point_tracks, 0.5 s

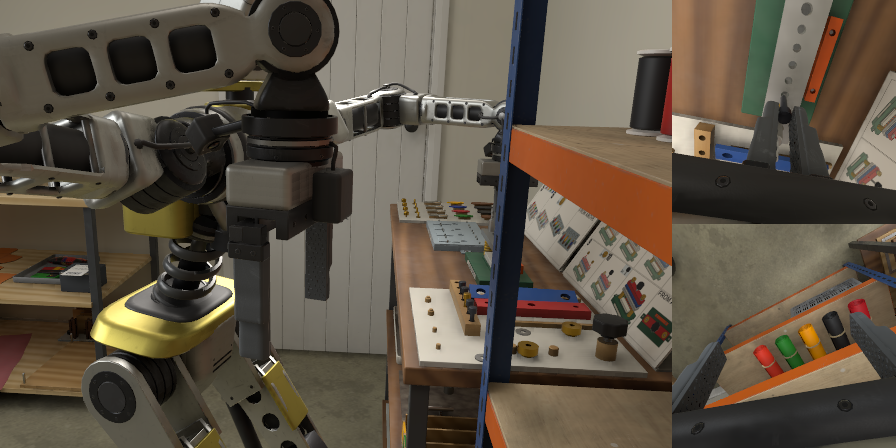R -36 68 462, -2 97 24, 33 -22 92, 110. L 338 -8 1185, -2 97 24, 100 3 -6, 12. Base. Camera 399, 2 -97 -24
0: (289.0, 156.9, 0.433)
1: (250.8, 342.6, 0.402)
2: (318.2, 282.7, 0.522)
10: (507.4, 160.0, 1.156)
11: (510.2, 219.4, 1.184)
12: (494.3, 218.9, 1.186)
base: (0.000, 0.000, 0.000)

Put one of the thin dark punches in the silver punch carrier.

10: (505.7, 175.9, 1.164)
11: (506.1, 234.5, 1.192)
12: (496.1, 234.2, 1.193)
